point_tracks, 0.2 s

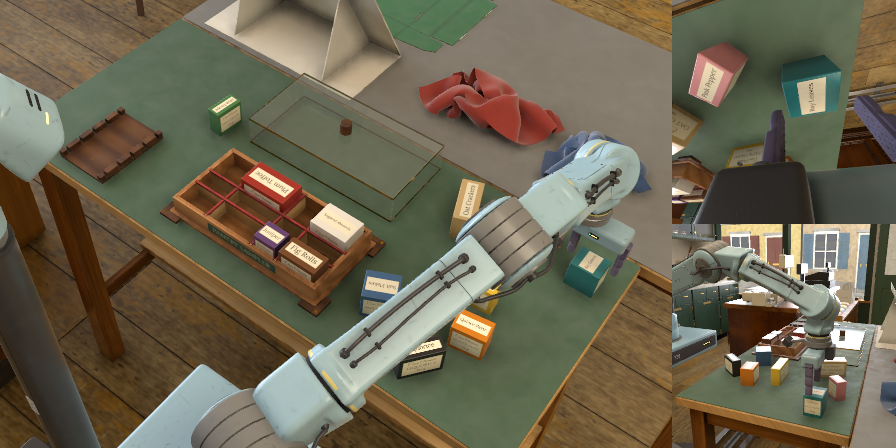R 414 39 1472, -2 64 77, 79 48 -38, 70. Base. Camera 1219, 3 -64 -76
0: (592.8, 199.5, 1.380)
1: (552.0, 233.0, 1.489)
2: (598.6, 258.6, 1.455)
base: (0.000, 0.000, 0.000)

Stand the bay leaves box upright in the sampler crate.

0: (591.0, 206.9, 1.396)
1: (550.8, 239.5, 1.505)
2: (596.9, 265.0, 1.471)
